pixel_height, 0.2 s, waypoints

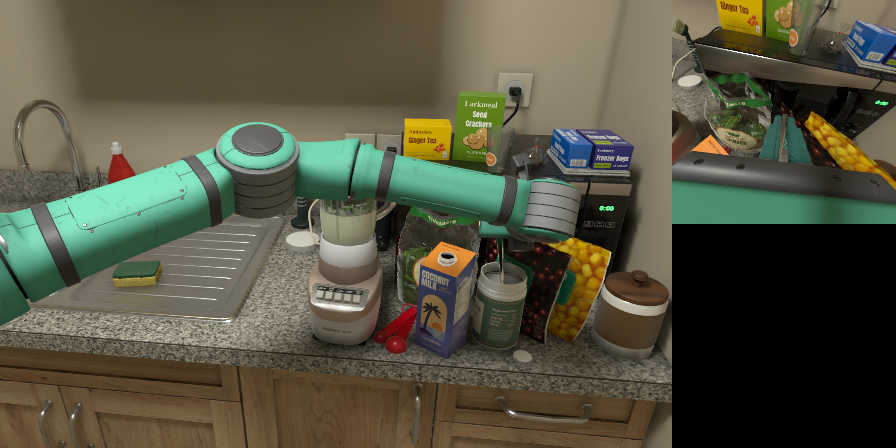R 303 419 846, 9 53 84, 100 -2 -10, 12. Camera 618, 0 43 90, 100 1 0

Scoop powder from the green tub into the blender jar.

R501217222493503499488
